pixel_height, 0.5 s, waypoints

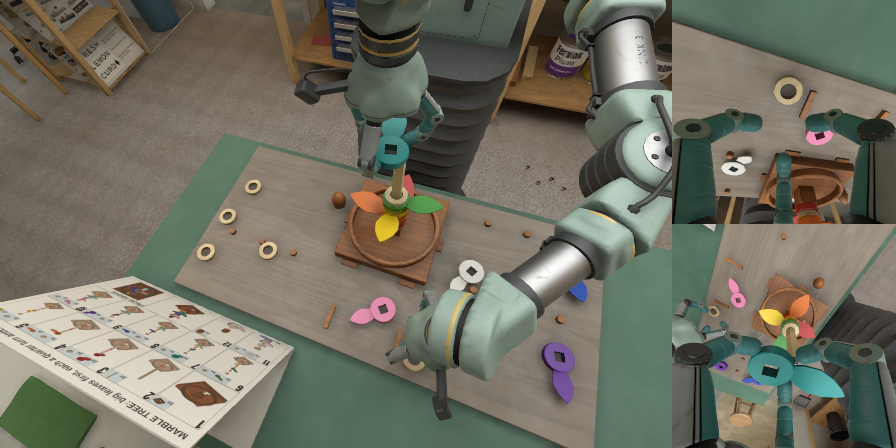R 31 368 311, -1 100 -1, 38 1 92, 45, tips 0 -35 135, 20 11 130, -29 18 134. L 92 608 87, -5 99 12, -91 0 -42, 53, tips 0 34 135, 30 -17 135, -30 -17 135. Base. Camera 684, -9 88 46, 100 10 0

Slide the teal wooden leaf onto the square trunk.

R404119339501529499486t500506498i501501501m505492497 L424361049487483493501t500500500i500500500m500500500 B500500500
